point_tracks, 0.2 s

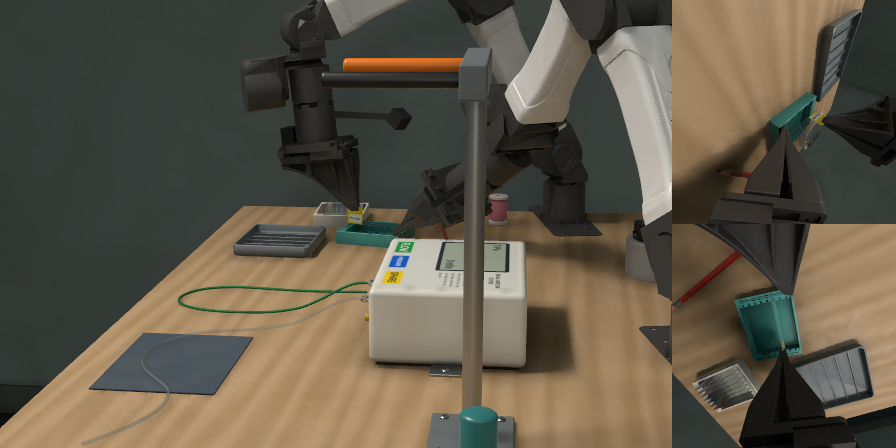R 25 -30 1562, 12 98 19, -37 22 -90, 0. L 88 7 1523, -58 49 65, -50 -85 18, 0. Camera 1184, -1 -97 -23
0: (343.2, 116.0, 1.539)
1: (355.7, 200.0, 1.571)
2: (350.6, 202.9, 1.553)
10: (457.3, 183.4, 1.445)
11: (395.7, 222.2, 1.525)
12: (403.2, 234.6, 1.521)

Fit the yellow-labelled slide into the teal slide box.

0: (343.7, 117.7, 1.540)
1: (356.3, 201.6, 1.572)
2: (351.3, 204.5, 1.554)
10: (457.3, 183.3, 1.445)
11: (395.7, 222.2, 1.524)
12: (403.3, 234.6, 1.521)
